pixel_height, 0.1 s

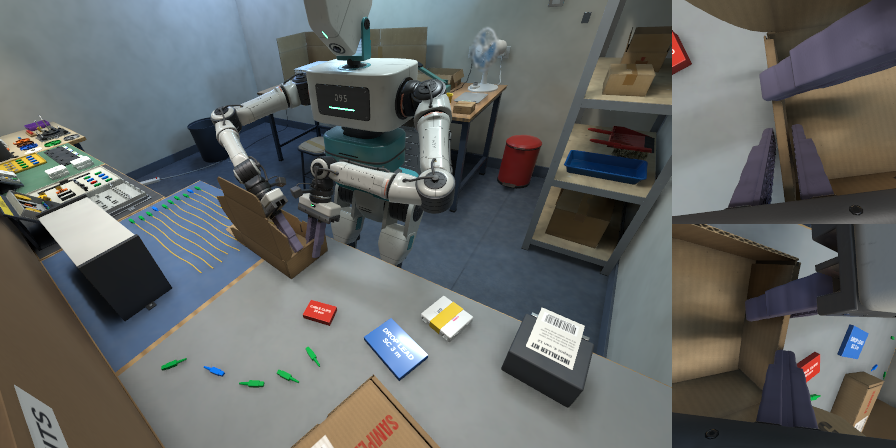R -173 572 659, 48 72 -50, 56 -69 -46, 0. L -137 622 690, -25 93 -27, -73 0 68, 20. Base. Camera 660, -6 60 79, 99 11 0

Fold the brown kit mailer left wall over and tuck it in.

R296248079502500502501 L312251037500500500500 B500500500
